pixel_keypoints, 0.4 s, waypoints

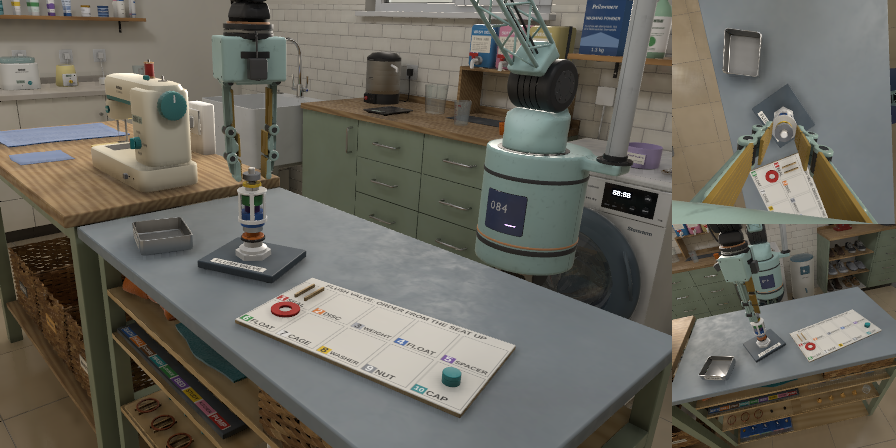R -164 -112 1120, -3 94 34, 91 -11 40, 45. Camera 477, 3 -94 -33

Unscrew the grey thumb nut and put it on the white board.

R414319501400410518431415482
